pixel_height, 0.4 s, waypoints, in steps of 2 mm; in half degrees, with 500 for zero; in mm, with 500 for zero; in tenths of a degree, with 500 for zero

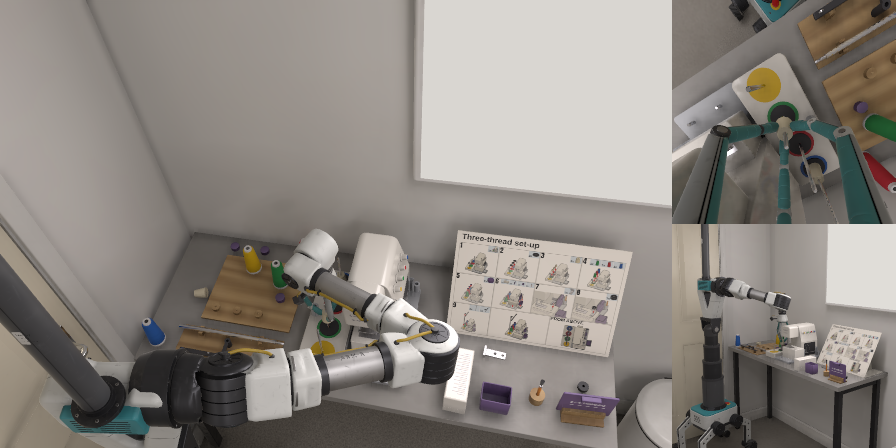R -150 1402 856, -2 100 3, -28 -4 96, 18, tips 0 -15 199, 14 8 199, -13 8 199. Base. Camera 2281, -7 77 64, 100 9 0

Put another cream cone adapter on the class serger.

R328320418501500501485t501510497i480491492m515494494 B500501500
